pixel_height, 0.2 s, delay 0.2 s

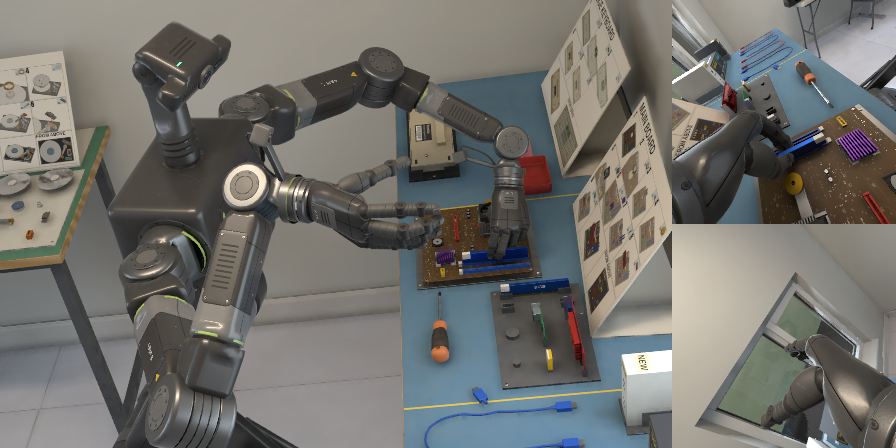R -24 783 1125, 97 -1 26, 26 5 -96, 96, tips 15 -12 123, 21 106 124, 4 106 125, -13 107 122, -28 104 102. L 105 1388 1733, -21 98 1, 2 0 100, 0, tips 16 -40 123, 24 -55 125, 8 -55 124, -10 -43 57, -22 -42 51. Base. Camera 1435, -10 59 80, 99 16 0

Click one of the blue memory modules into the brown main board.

R416186652500500500500 L493251043501500501499t502473487i497515494m497512493r500500500l501500500 B500500500
